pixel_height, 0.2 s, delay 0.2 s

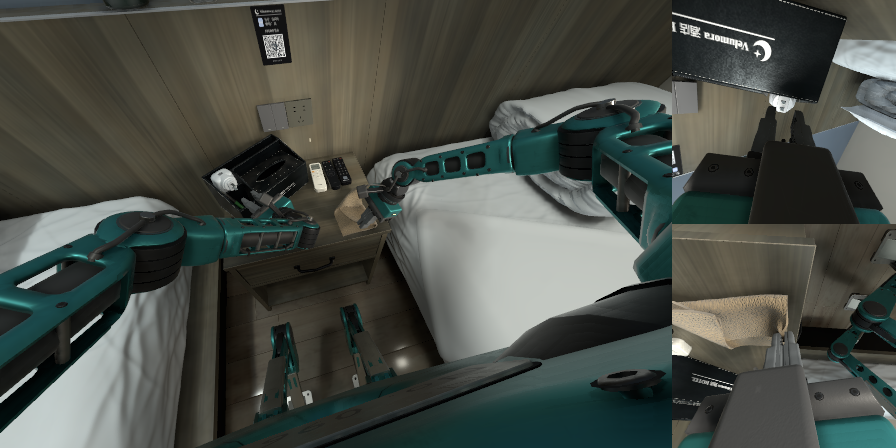R 83 549 388, -42 91 -6, 44 14 -89, 4. L -234 471 411, -77 14 62, -62 4 -78, 22. Camera 592, 0 82 57, 100 0 0

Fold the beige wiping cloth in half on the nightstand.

R365220050498499507502 L273203120498501454500
